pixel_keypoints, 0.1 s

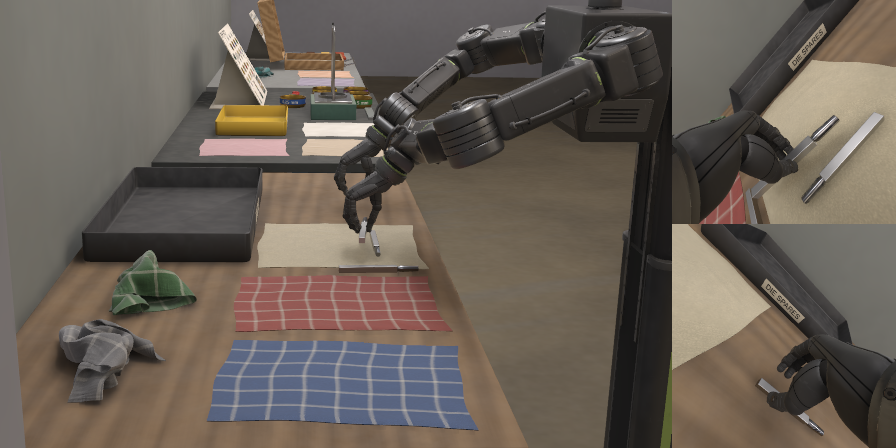R 43 -79 2162, -1 96 27, -100 0 -6, 28, tips 12 19 104, 18 60 106, 3 60 105, -11 60 102, -23 62 92. L 53 4 1872, -1 96 27, 99 5 -13, 6, tips 12 -28 105, 18 -47 106, 4 -47 105, -10 -47 102, -23 -43 92. Base. Camera 570, 1 -96 -27

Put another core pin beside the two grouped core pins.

R517371516527446515503446515t500500500i500500500m500500500r500500500l500500500 L526414515529500515519500514t504474488i498519491m500506497r500504498l500499500 B500500500
